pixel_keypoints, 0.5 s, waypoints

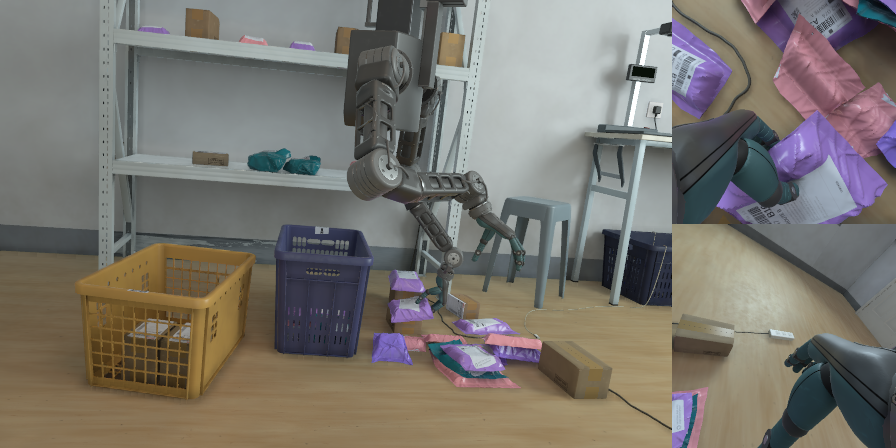R 444 103 1429, -9 98 19, 92 15 -36, 96, tips 15 -12 123, 21 106 124, 4 106 125, -13 107 122. L 323 311 1956, -86 49 13, -50 -86 -13, 21, tips 15 -26 125, 21 -63 126, 4 -61 126, -13 -62 122. Base. Camera 737, 9 -98 -19

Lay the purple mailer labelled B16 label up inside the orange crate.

R665491500t500500500i500500500 L612596500582615500585622499t500497500i500509499m500511499r500510499 B500500500
